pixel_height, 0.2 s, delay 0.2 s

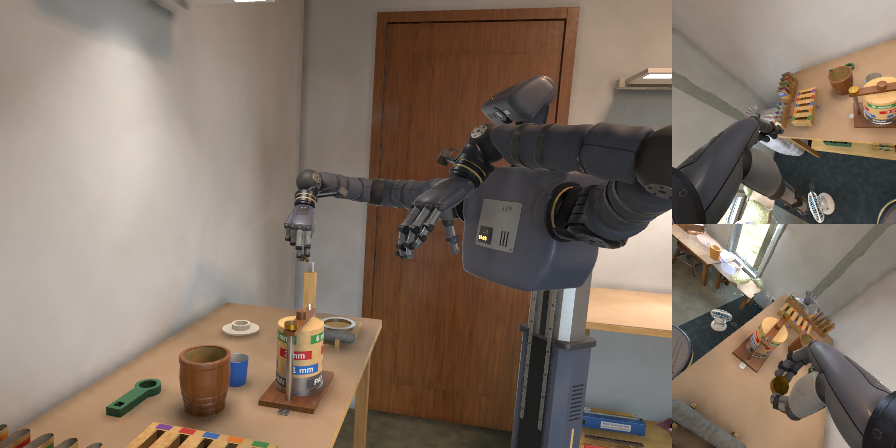R -74 248 1278, 0 100 0, -11 0 -99, 22, tips 15 26 124, 25 62 126, 6 63 125, -10 42 56, -22 42 51. L 174 145 852, 0 100 0, 91 0 42, 96, tips 15 12 123, 21 -106 124, 4 -106 125, -13 -107 122, -28 -104 102. Base. Camera 528, 1 12 99, 100 -4 0

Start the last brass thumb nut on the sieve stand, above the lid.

R308269261499513500485t502514497i498492498m501493497r500500500l500500500 L428248382500500500500 B500500500
